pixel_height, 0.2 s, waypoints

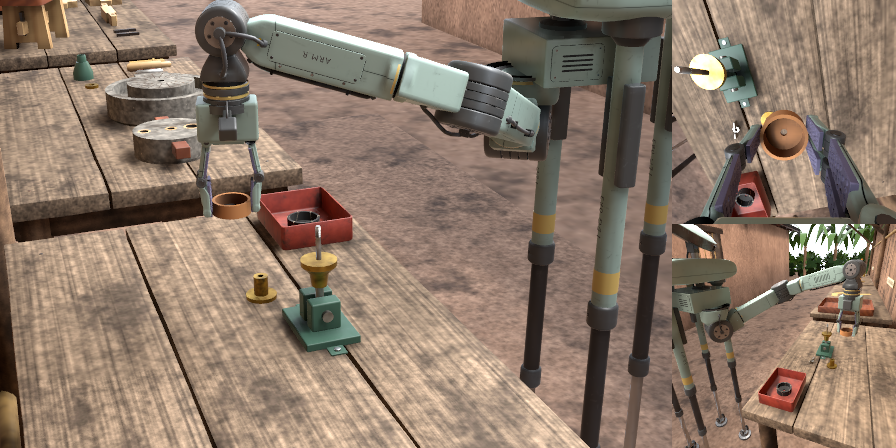R -157 487 1300, -1 100 0, -99 -1 -11, 54. Base. Camera 666, -1 38 93, 100 2 0

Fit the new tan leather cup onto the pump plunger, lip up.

R292194198500496500498 B499500500
